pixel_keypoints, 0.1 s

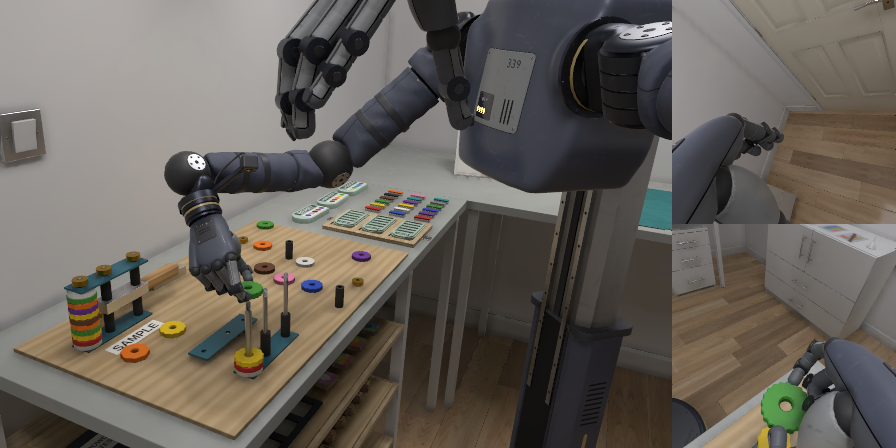R -135 110 898, 43 83 35, 9 35 -93, 26, tips 16 19 107, 17 75 107, 6 45 63, -10 43 56, -22 41 51. L 30 -73 378, -4 94 35, 96 -7 29, 96, tips 15 12 123, 21 -106 124, 4 -106 125, -13 -107 122, -28 -104 102. Camera 1423, 4 -94 -35

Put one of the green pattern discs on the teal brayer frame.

R375516504415603495413616511t500507498i501492498m500500500r500500500l500500500 L558091499
